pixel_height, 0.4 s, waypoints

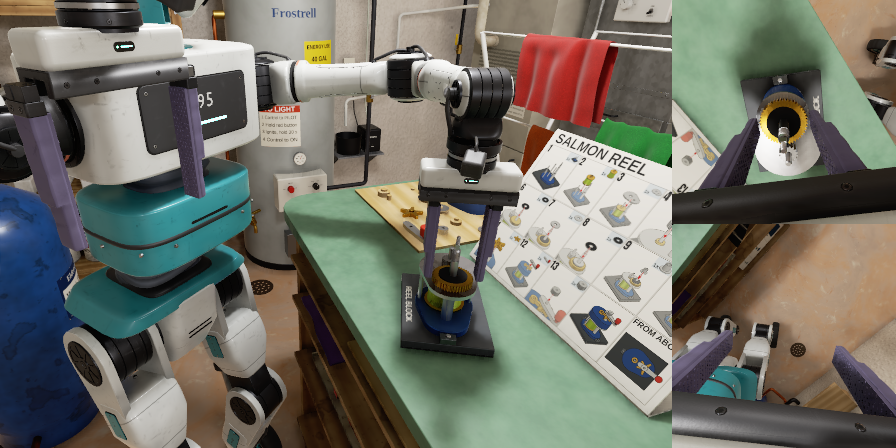R -194 186 398, 0 100 0, -53 0 -85, 128. L 183 356 556, 0 100 0, -99 0 13, 64. Base. Camera 476, 1 45 89, 100 -1 0

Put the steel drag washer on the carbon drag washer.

R140206290 L453267122500500500499 B500500500
